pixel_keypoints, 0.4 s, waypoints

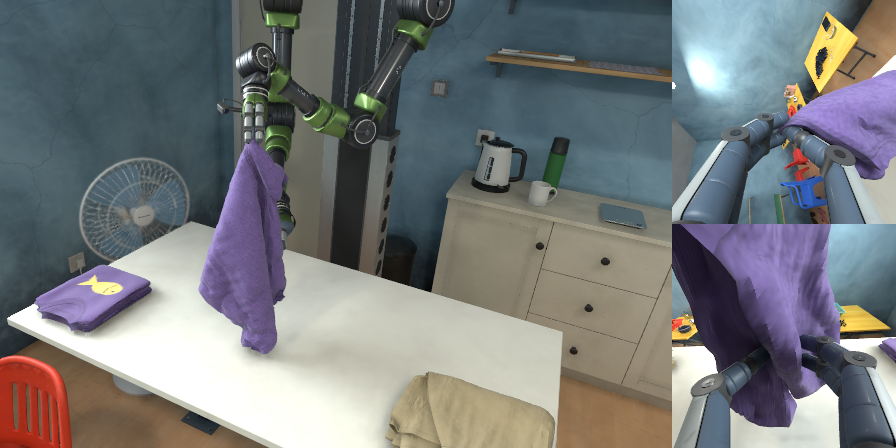R -198 65 1199, -38 56 -74, -93 -22 31, 30, tips 0 -24 145, 12 23 147, -12 24 146. L -177 -183 1047, 10 68 -72, -11 73 68, 0, tips 0 6 145, 12 -3 148, -12 -4 146. Base. Camera 798, 7 -90 -42

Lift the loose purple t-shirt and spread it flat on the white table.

R442497500425540502414535498t500508500i500492500m500492500 L419330500418378500417367500t500473484i500523487m500520489 B500500500
